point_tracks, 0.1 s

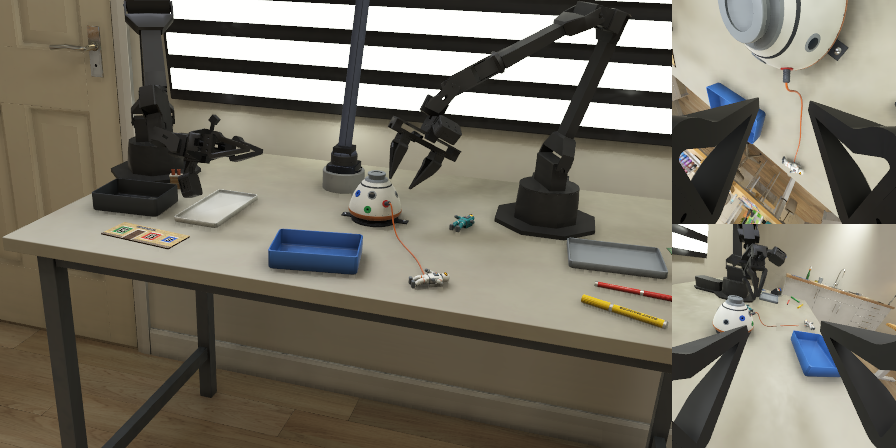R -170 -145 1452, 95 17 -27, -27 2 -96, 66. L 134 -90 1458, -46 88 11, 86 41 29, 45. Camera 542, 3 -93 -36
0: (195.7, 141.8, 1.484)
1: (257.9, 151.9, 1.493)
2: (241.2, 148.7, 1.410)
10: (430.5, 124.3, 1.445)
11: (415.6, 185.0, 1.468)
12: (388.3, 171.0, 1.449)

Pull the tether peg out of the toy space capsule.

0: (195.6, 141.9, 1.484)
1: (257.8, 151.9, 1.493)
2: (241.2, 148.7, 1.410)
10: (425.6, 127.8, 1.447)
11: (413.3, 188.9, 1.471)
12: (385.0, 175.8, 1.456)
